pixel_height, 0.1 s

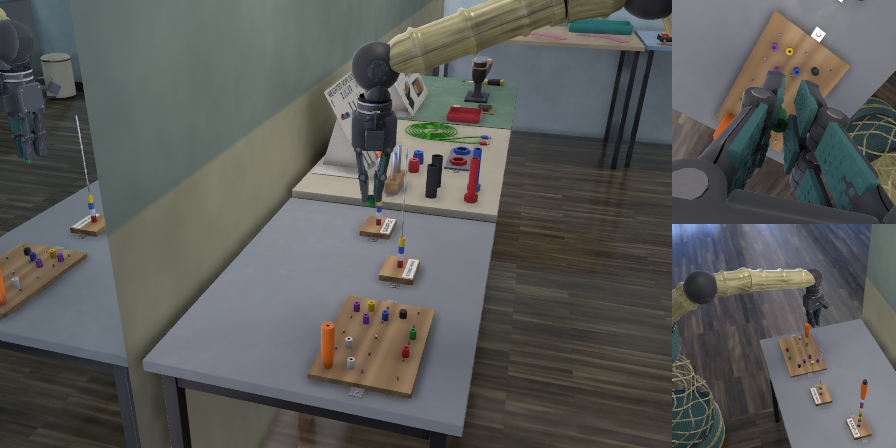R 71 467 1138, 0 100 0, 100 0 1, 12. Camera 744, 0 43 90, 100 -1 0

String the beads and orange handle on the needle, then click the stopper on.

R378164311500507499489
